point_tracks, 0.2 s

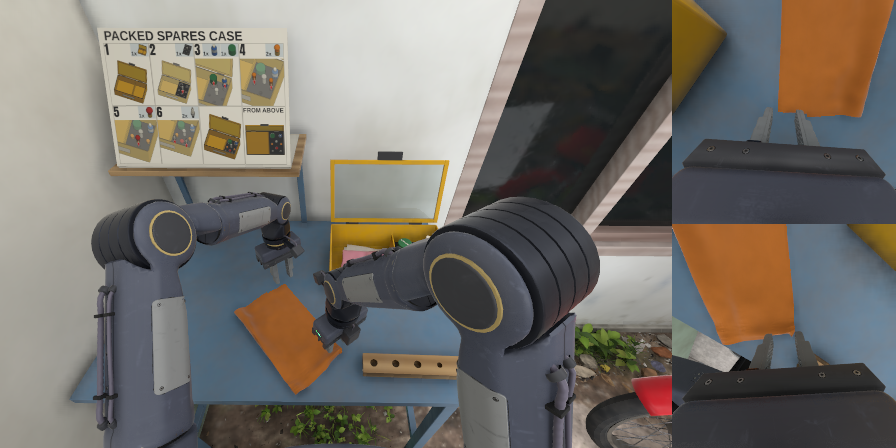R -1 271 654, -10 73 68, 78 -37 51, 31. L -149 144 797, 1 81 58, -78 37 -51, 31. Base. Head 0 41. Camera 696, 0 -75 -66
0: (340.6, 313.9, 0.573)
1: (325.9, 347.0, 0.641)
2: (343.2, 334.2, 0.667)
10: (276.7, 241.2, 0.727)
11: (273.8, 278.7, 0.784)
12: (289.9, 270.3, 0.810)
base: (0.000, 0.000, 0.000)
head: (0.001, 0.722)

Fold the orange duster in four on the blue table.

0: (339.9, 314.6, 0.584)
1: (325.5, 347.1, 0.653)
2: (342.6, 334.5, 0.679)
10: (277.5, 244.5, 0.735)
11: (274.7, 281.4, 0.791)
12: (290.6, 273.0, 0.817)
